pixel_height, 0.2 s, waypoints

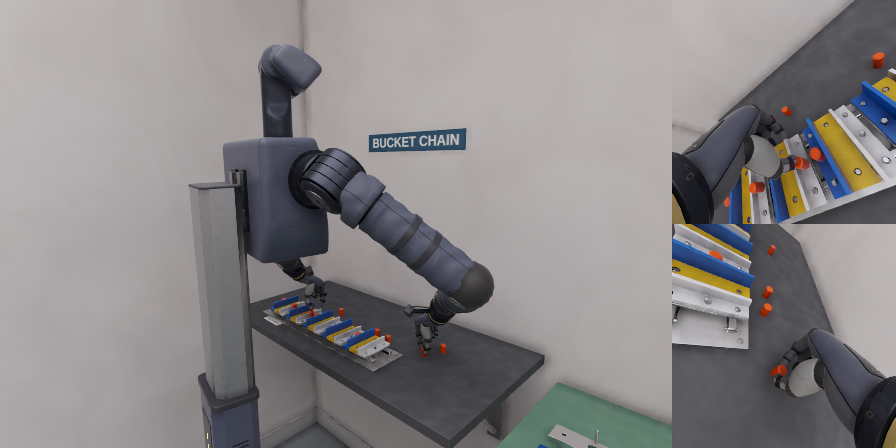R 254 591 1104, -1 100 2, -20 -2 98, 4, tips 15 34 124, 15 61 125, 6 43 71, -9 40 62, -21 39 57. L -85 543 1351, 2 100 1, -75 3 -67, 17, tips 15 -25 124, 15 -70 125, 7 -43 71, -10 -40 65, -21 -39 58. Base. Camera 617, 0 18 98, 100 2 0

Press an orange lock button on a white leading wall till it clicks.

R423347025500500500496t502515495i502486495m500500498r499500497l500500498 L315306065500500500501t500500500i500501500m500500501r500500500l500500501 B500500500
